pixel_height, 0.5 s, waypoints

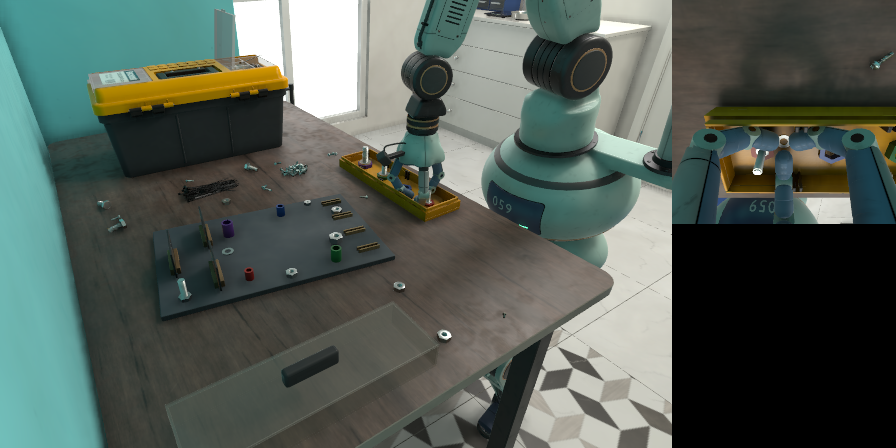R 162 442 798, 2 100 1, -3 -1 100, 12, tips 0 -14 133, 12 7 132, -12 7 133. Base. Camera 453, -1 53 85, 100 1 0

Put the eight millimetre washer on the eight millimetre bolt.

R416200008500500500501t500500500i500500500m500500500 B500500500
